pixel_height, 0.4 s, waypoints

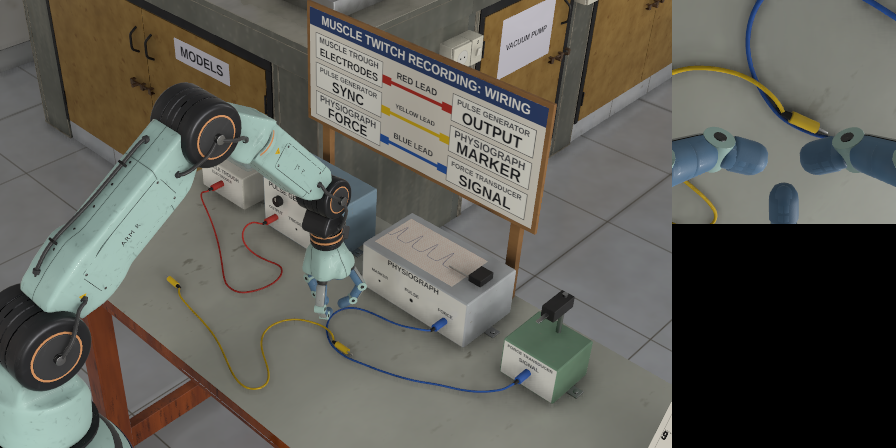R -1 1222 1404, 6 100 -6, 67 -8 -74, 23, tips 0 -19 132, 17 10 133, -17 10 133. Base. Camera 1308, 0 59 81, 100 -1 0

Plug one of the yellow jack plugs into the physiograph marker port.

R332338011500467499501i500500500m499500500 B500500500
